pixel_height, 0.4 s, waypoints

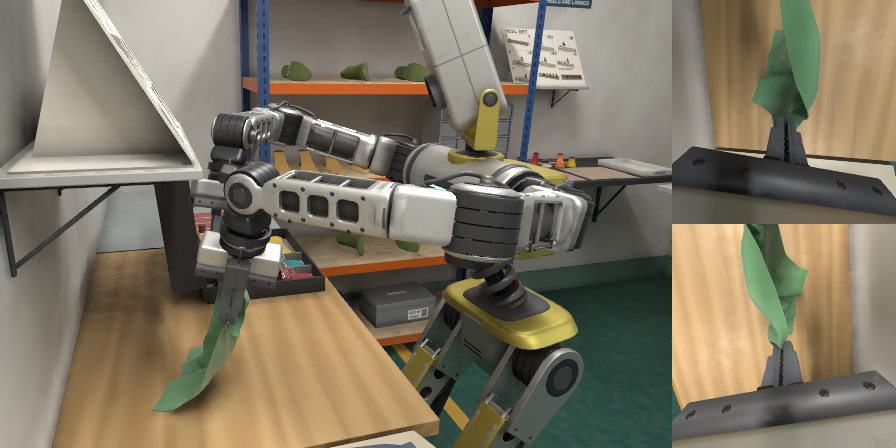R -200 337 905, -11 96 -26, -90 -21 -38, 2. L -149 371 731, -23 96 18, 97 21 9, 3. Base. Camera 531, 1 30 95, 100 -2 0

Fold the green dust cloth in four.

R213220239494507515501 L229265232497480517503 B500500500
